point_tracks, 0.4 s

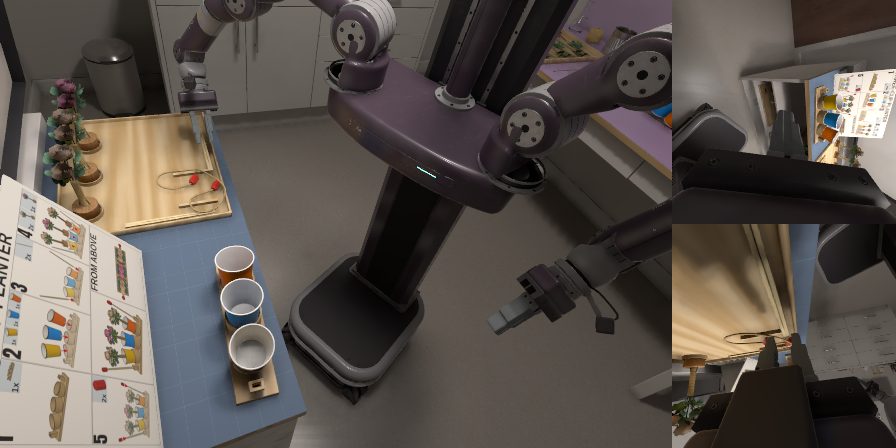R -359 -232 1063, 12 98 19, 92 -18 34, 22. L 283 176 684, -75 61 26, -63 -54 -56, 0. Base. Camera 762, 15 -65 -75
0: (195.4, 92.2, 1.041)
1: (195.5, 138.7, 1.056)
2: (211.4, 137.1, 1.070)
10: (558.0, 284.5, 0.652)
11: (494.2, 321.0, 0.678)
12: (498.8, 325.5, 0.689)
base: (0.000, 0.000, 0.000)

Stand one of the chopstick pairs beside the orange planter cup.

0: (194.8, 100.9, 1.047)
1: (195.5, 147.0, 1.063)
2: (211.3, 145.1, 1.077)
10: (558.0, 284.5, 0.652)
11: (494.2, 321.0, 0.678)
12: (498.7, 325.4, 0.689)
